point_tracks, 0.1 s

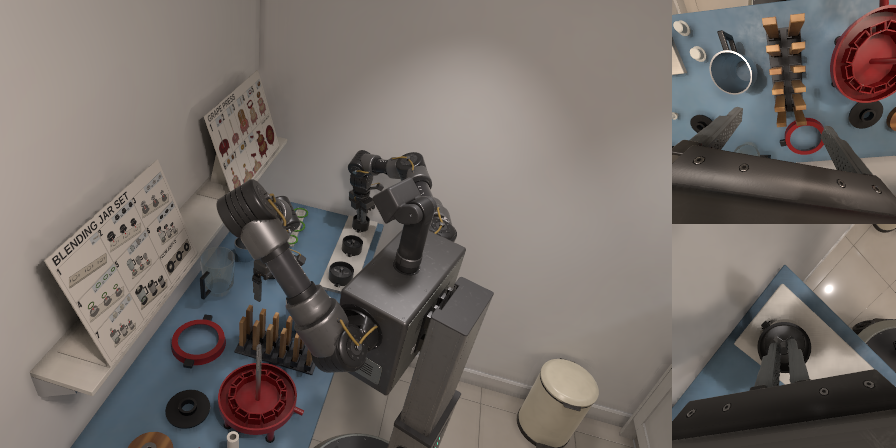R 107 -27 2216, 3 72 69, 63 52 -58, 13. L -190 180 1552, -10 79 60, -55 45 -70, 110. Base. Camera 1364, 10 -79 -60
0: (360.7, 194.7, 2.133)
1: (358.1, 214.5, 2.225)
2: (363.2, 218.5, 2.206)
10: (271.6, 253.5, 1.480)
11: (255.7, 296.8, 1.506)
12: (284.0, 273.0, 1.597)
base: (0.000, 0.000, 0.000)

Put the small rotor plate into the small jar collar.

0: (360.7, 194.8, 2.133)
1: (357.3, 213.9, 2.228)
2: (364.1, 219.3, 2.203)
